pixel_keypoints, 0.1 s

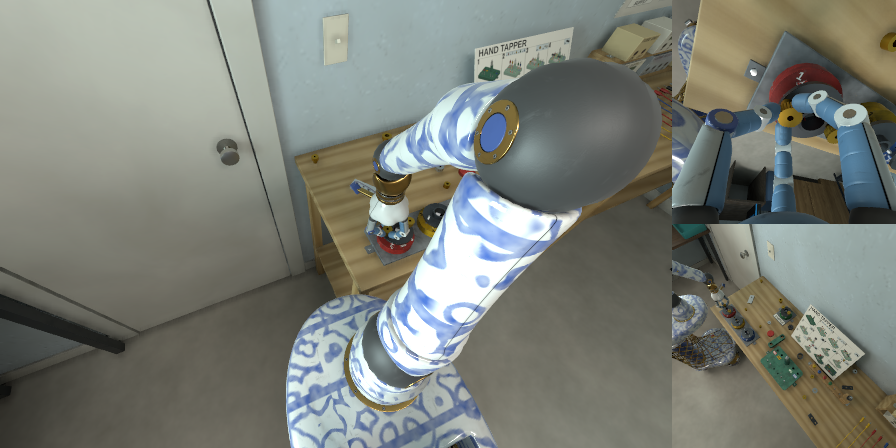R 129 17 720, 10 53 84, 91 -38 13, 16, tips 0 -12 145, 21 6 146, -13 7 145. Base. Head -22 55. Camera 676, 0 -57 -82

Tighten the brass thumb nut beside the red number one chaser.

R552464503541511503558504500t500524484i462486472m533488475 B500500500
